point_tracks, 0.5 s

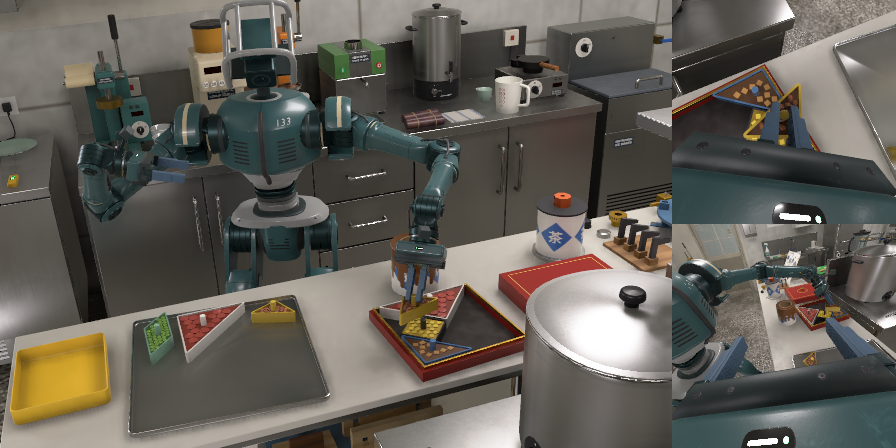R -371 -127 1771, 98 12 16, 11 33 -94, 110. L 177 164 1667, -18 96 -19, -93 -11 34, 13. Base. Camera 1008, -6 -90 -43
0: (129.6, 163.6, 1.752)
1: (182.9, 163.5, 1.832)
2: (178.3, 177.7, 1.710)
10: (421.3, 243.8, 1.690)
11: (406.1, 294.2, 1.672)
12: (420.0, 296.2, 1.661)
base: (0.000, 0.000, 0.000)

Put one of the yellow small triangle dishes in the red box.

0: (129.6, 163.5, 1.752)
1: (182.9, 163.5, 1.832)
2: (178.4, 177.7, 1.710)
10: (466.9, 252.3, 1.694)
11: (448.8, 301.4, 1.683)
12: (456.9, 303.5, 1.673)
